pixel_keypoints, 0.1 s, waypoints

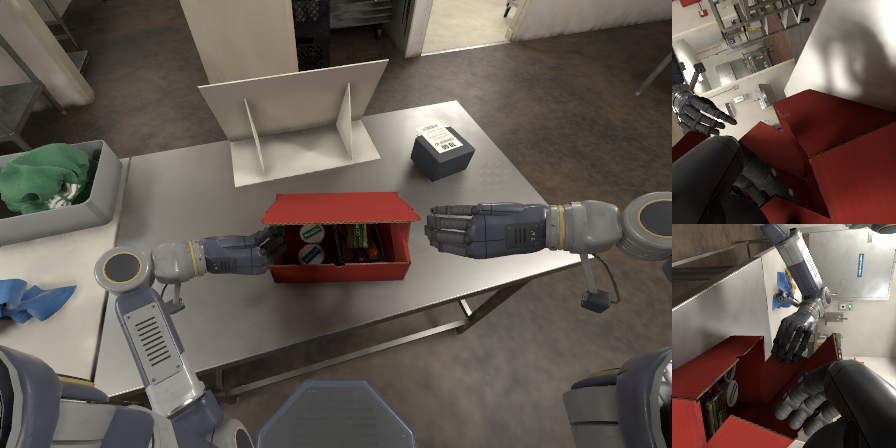R 188 10 495, -37 -17 92, -92 23 -33, 42, tips 15 18 125, 21 76 125, 4 76 126, -13 76 122, -27 78 109. L -122 23 576, 40 -49 78, -90 -35 24, 0, tips 15 -38 124, 21 -53 125, 5 -52 123, -12 -52 120, -27 -52 109. Base. Head 0 55. Camera 605, 0 -57 -82

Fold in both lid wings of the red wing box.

R686467433631475455602480456t500500500i500499500m500499500r500500500l500500500 L394573502432514501441520501t506487496i499509496m500503498l500500500 B500500500 E502498
